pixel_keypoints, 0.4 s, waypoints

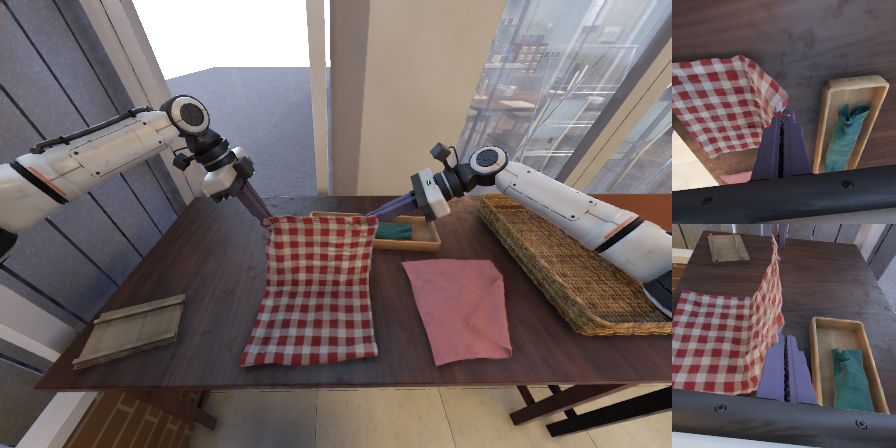R 88 -13 553, -81 38 45, 12 -63 76, 2. L -168 -9 553, 36 68 64, -1 -68 73, 2. Base. Head 0 40. Camera 540, 0 -77 -64

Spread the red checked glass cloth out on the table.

R577477556532507561532502550 L406455558435503550434509561 B500500500 E500499
